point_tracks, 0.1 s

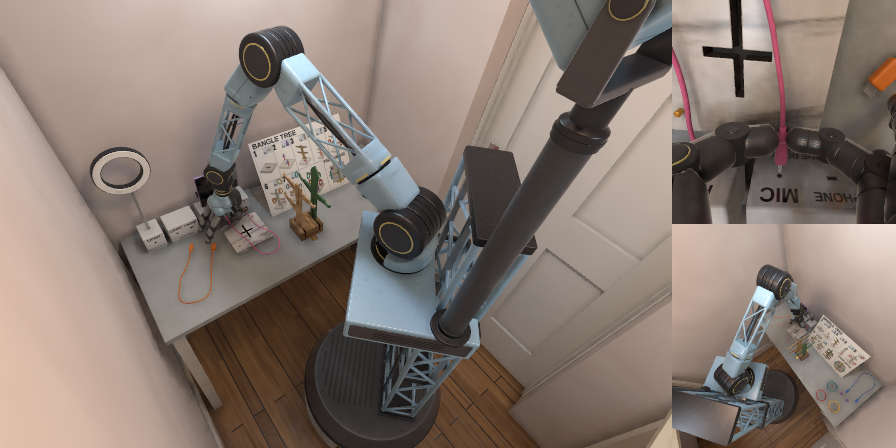R -410 -4 1398, -12 62 77, -78 42 -46, 5, tips 0 -16 156, 30 99 175, 0 12 159, -30 99 175. Camera 1902, 7 -66 -74
0: (224.3, 200.9, 1.305)
1: (230.8, 220.5, 1.403)
2: (224.9, 223.2, 1.392)
3: (0.000, -0.016, 0.156)
4: (0.030, 0.099, 0.175)
5: (0.000, 0.012, 0.159)
6: (-0.030, 0.099, 0.175)

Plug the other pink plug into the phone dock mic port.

0: (223.6, 200.4, 1.308)
1: (229.5, 220.4, 1.405)
2: (224.7, 222.5, 1.396)
3: (0.000, -0.005, 0.150)
5: (0.000, -0.008, 0.147)
